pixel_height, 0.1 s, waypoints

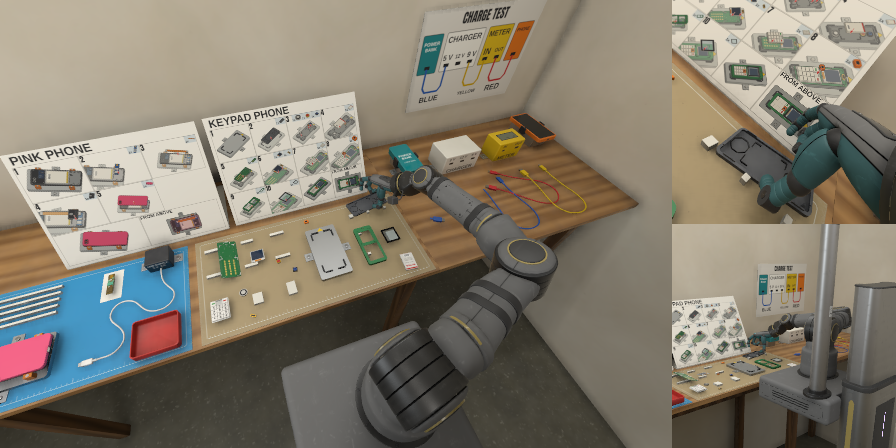R 95 663 630, -37 93 1, -52 -22 83, 39, tips 13 4 96, 13 74 97, 5 37 62. Base. Camera 692, 0 78 62, 100 0 0

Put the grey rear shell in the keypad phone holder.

R366202007497509460499t500500500i500500500m500499500 B500500500
